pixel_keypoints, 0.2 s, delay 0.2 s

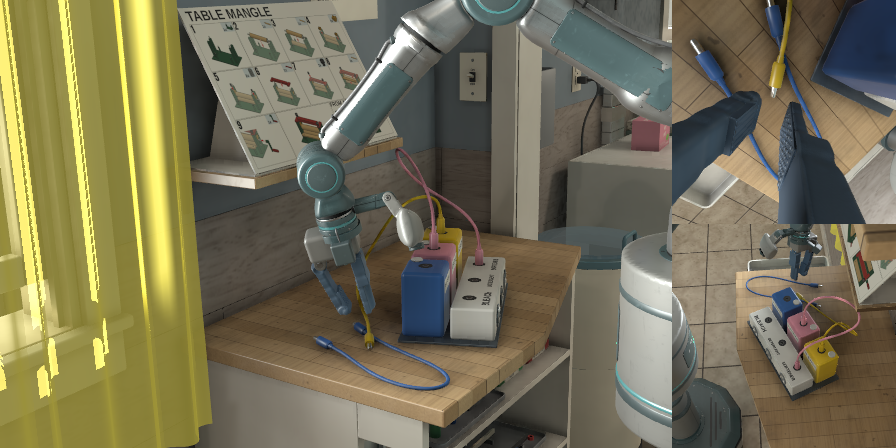R 47 133 1497, 29 88 39, 96 -24 -17, 22. Base. Camera 596, -4 -97 -25

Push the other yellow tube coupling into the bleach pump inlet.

R507547513518642511541632512 B500500500
